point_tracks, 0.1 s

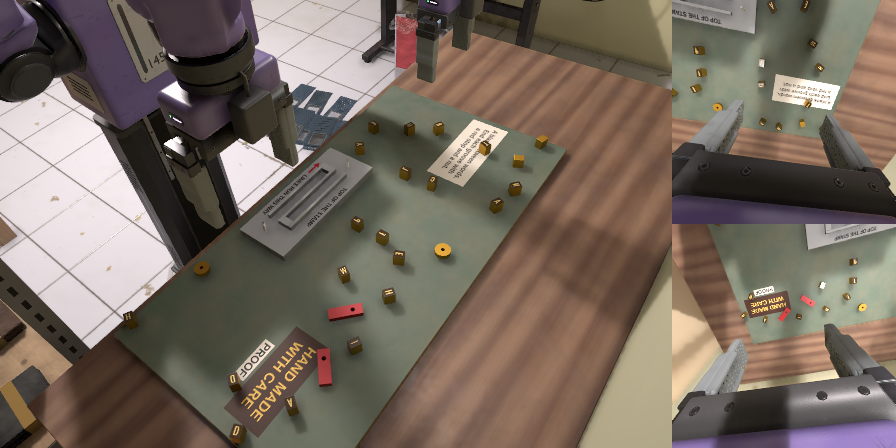R -87 -43 503, 8 64 76, 64 -62 46, 94. L 169 -262 788, 8 64 76, 62 -63 47, 94. Camera 687, -8 -64 -76
0: (216.6, 74.9, 0.412)
1: (204.5, 214.3, 0.477)
2: (287.0, 147.9, 0.529)
10: (450.4, -22.6, 0.697)
11: (461.7, 38.4, 0.815)
12: (423.8, 73.3, 0.762)

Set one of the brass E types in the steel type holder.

0: (218.7, 76.0, 0.412)
1: (206.2, 215.2, 0.477)
2: (288.4, 148.7, 0.529)
10: (453.3, -7.7, 0.736)
11: (456.2, 44.9, 0.860)
12: (434.3, 83.7, 0.799)
